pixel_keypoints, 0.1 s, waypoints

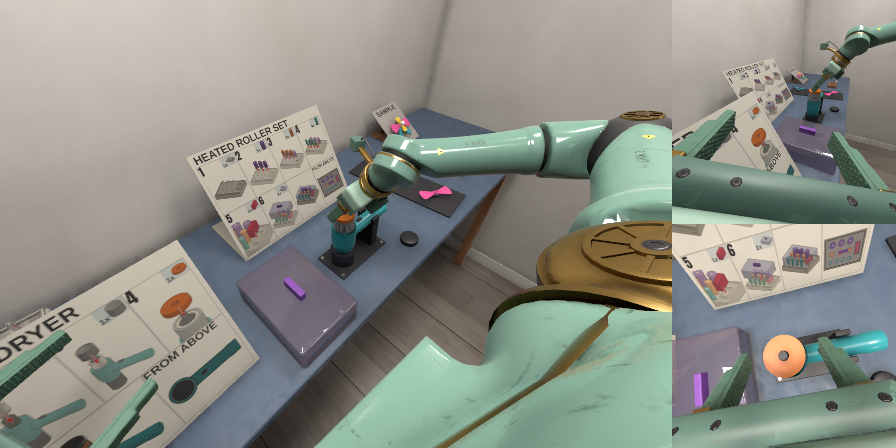R 23 -38 646, -40 31 86, 70 -51 50, 79. L -263 160 314, 33 -57 75, 91 41 -9, 110. Base. Camera 626, 0 -70 -71

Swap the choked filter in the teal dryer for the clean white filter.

R536440500494490500523459500 L130893498 B500500500
